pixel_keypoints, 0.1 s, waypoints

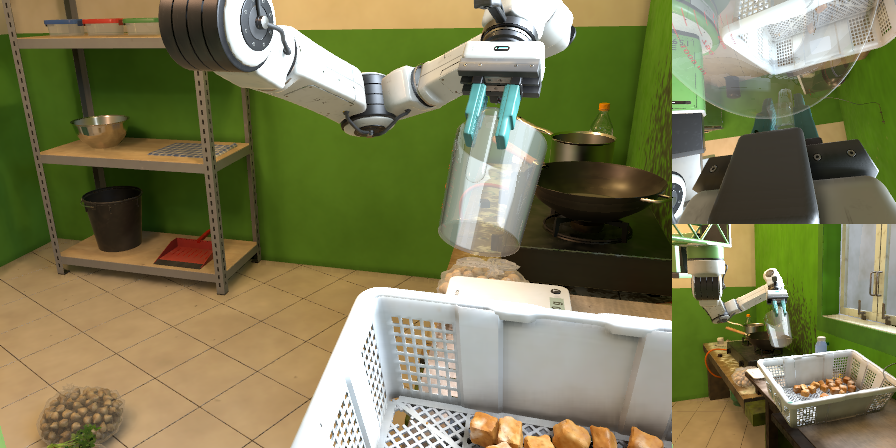R 178 -107 704, -29 88 -37, 90 13 -41, 26. Camera 530, -2 -94 -35

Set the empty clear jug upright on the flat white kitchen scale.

R668276566645402595661403611
